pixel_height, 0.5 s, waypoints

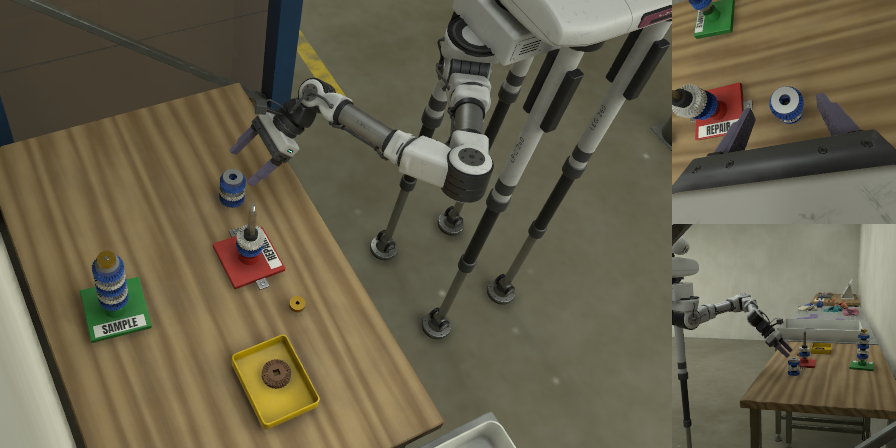R -17 1348 1108, -63 71 -33, -47 0 88, 85. Camera 1457, 11 81 58, 99 -14 0

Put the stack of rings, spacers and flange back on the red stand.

R236179060500500500500
